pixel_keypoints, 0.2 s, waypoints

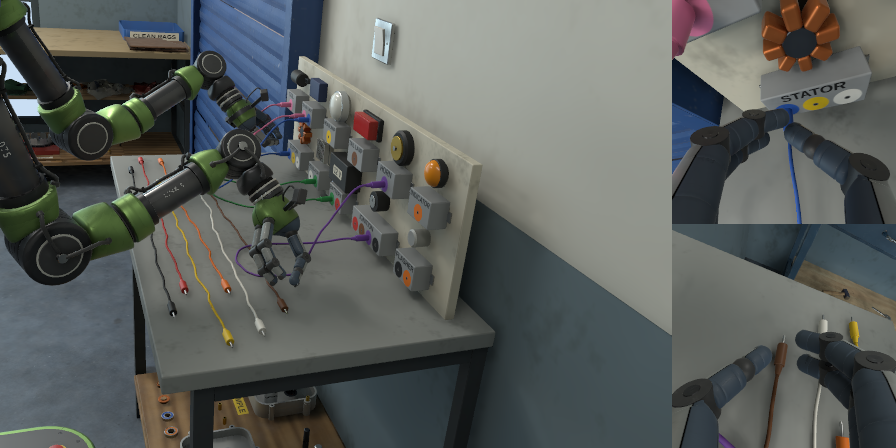R -84 85 1130, 17 85 -50, -72 -23 -65, 20, tips 0 -19 145, 12 18 147, -12 18 147. L -156 -216 1727, 61 45 65, 17 73 -66, 4, tips 0 9 142, 12 -5 144, -12 -19 147. Base. Camera 580, 9 -91 -39

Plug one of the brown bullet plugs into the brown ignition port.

R439484500459578501438570498t500499501i500501500m500500500 L389297466422343472419329477t500509503i500489502m500501499 B500500500
